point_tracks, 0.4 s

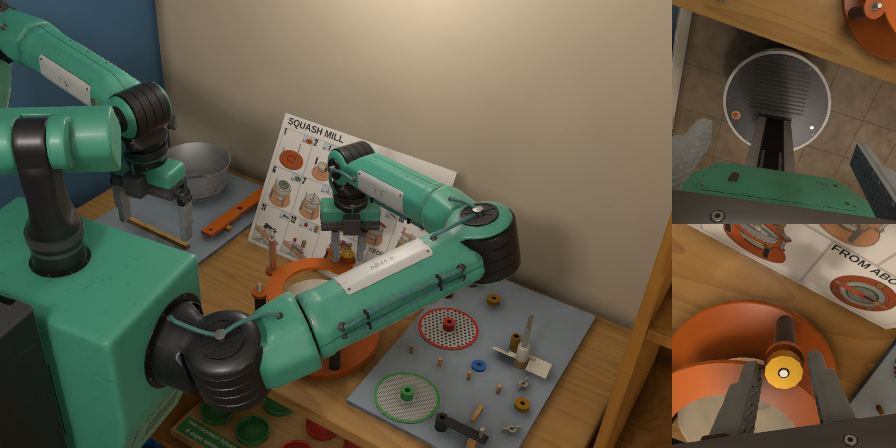R 23 59 1587, -4 81 58, 100 -1 8, 37. L -297 -2 1324, -2 81 59, 91 26 -33, 110. Base. Camera 1108, 3 -81 -58
0: (349.6, 202.6, 1.517)
1: (332.4, 253.3, 1.585)
2: (361.2, 252.9, 1.589)
10: (145.8, 159.5, 1.254)
11: (187.8, 232.4, 1.303)
12: (121.8, 211.6, 1.345)
base: (0.000, 0.000, 0.000)

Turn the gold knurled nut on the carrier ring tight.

0: (349.1, 202.1, 1.517)
1: (338.3, 259.8, 1.567)
2: (354.3, 245.7, 1.606)
10: (145.6, 159.2, 1.253)
11: (187.7, 232.2, 1.303)
12: (121.7, 211.5, 1.345)
